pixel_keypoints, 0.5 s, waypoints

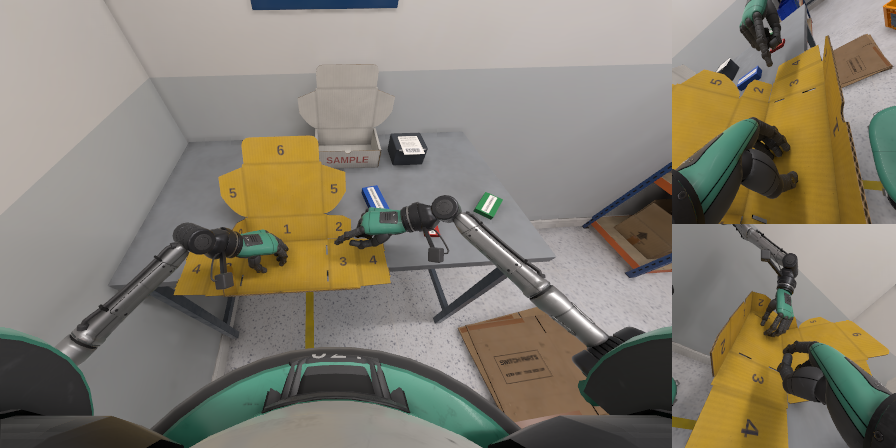R 65 55 585, -32 53 78, -94 -31 -17, 0, tips 33 79 95, 29 110 121, 5 40 64, -10 38 59, -22 38 55. L -173 111 606, 0 61 79, -85 42 -32, 32, tips 15 -24 125, 22 -71 126, 4 -70 126, -12 -71 121, -28 -73 109. Base. Head 0 52. Camera 1418, 0 -60 -80

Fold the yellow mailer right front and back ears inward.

R565477646545514623539511624t500500500i500500500m500500500r500499500l500500499 L426527519426571511446556517t501500500i499492501m501498501r500501500l500500500 B500500500 E499500
